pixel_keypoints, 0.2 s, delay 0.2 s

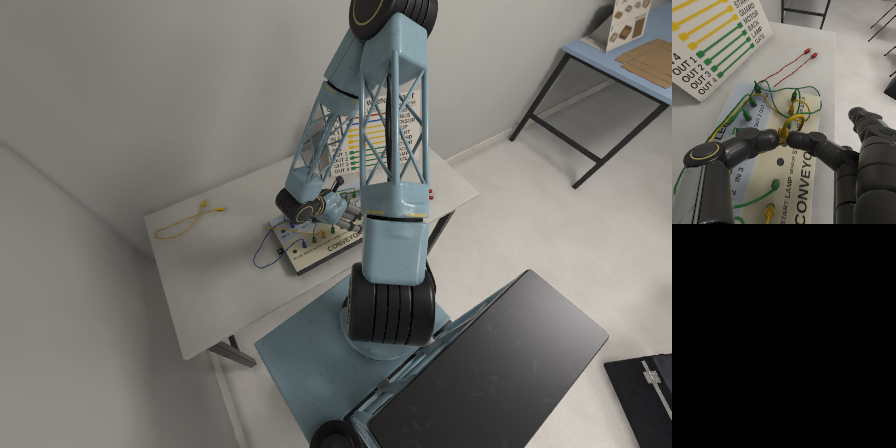R 44 -63 994, 55 -4 83, 65 64 -40, 7, tips 0 -18 158, 30 93 177, 0 13 160, -30 92 177. Base. Head -37 58. Camera 971, 0 -53 -85

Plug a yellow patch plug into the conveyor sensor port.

R486493541504489535507493539t500507497i500501500m500488494r500501499 B500500500
